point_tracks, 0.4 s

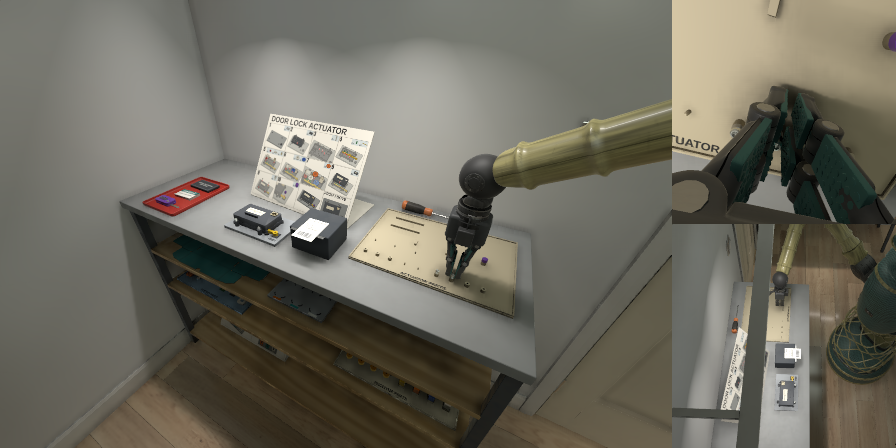R 287 101 669, 0 83 56, 87 27 -41, 8. Base. Camera 490, 0 -83 -55
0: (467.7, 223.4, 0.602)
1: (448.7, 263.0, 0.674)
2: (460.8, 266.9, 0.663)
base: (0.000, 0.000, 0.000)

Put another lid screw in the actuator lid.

0: (471.9, 203.7, 0.577)
1: (453.4, 247.6, 0.648)
2: (462.6, 250.3, 0.640)
